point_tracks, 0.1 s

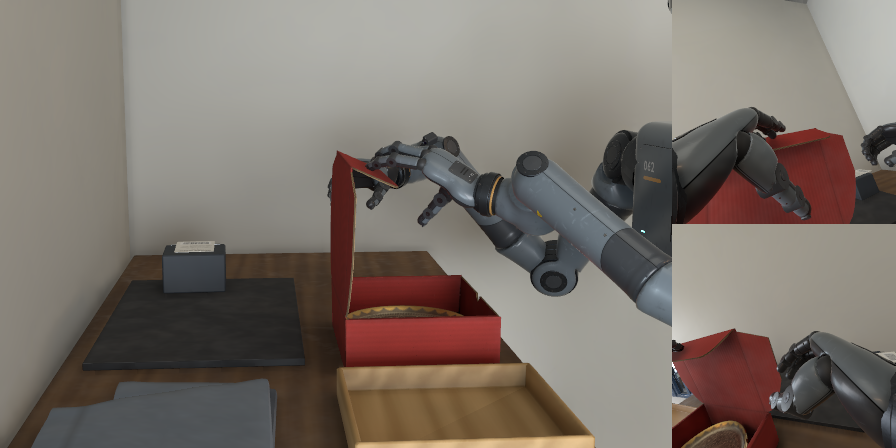R 40 -47 1741, -14 62 -77, -94 -32 -9, 30, tips 17 23 123, 26 70 124, 6 70 125, -15 71 121. L 106 -56 1509, -68 33 65, 56 81 17, 96, tips 17 13 122, 29 -106 124, 6 -107 125, -18 -108 121. Base. Camera 454, 0 -99 -17
0: (365.1, 158.8, 1.833)
1: (370.6, 201.4, 1.743)
2: (344.3, 192.2, 1.739)
3: (0.017, 0.023, 0.123)
4: (0.026, 0.070, 0.124)
5: (0.006, 0.070, 0.125)
6: (-0.015, 0.071, 0.121)
10: (462.1, 158.0, 1.431)
11: (423.1, 217.0, 1.519)
12: (382.5, 156.3, 1.499)
13: (0.017, 0.013, 0.122)
14: (0.029, -0.106, 0.124)
15: (0.006, -0.107, 0.125)
16: (-0.018, -0.108, 0.121)
base: (0.000, 0.000, 0.000)

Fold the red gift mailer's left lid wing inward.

0: (362.0, 157.2, 1.848)
1: (364.1, 193.6, 1.749)
2: (337.4, 186.0, 1.751)
4: (0.025, 0.070, 0.124)
10: (466.1, 168.3, 1.427)
11: (429.1, 226.7, 1.517)
12: (385.9, 168.2, 1.495)
13: (0.017, 0.010, 0.123)
14: (0.029, -0.103, 0.125)
15: (0.006, -0.104, 0.125)
16: (-0.018, -0.103, 0.122)
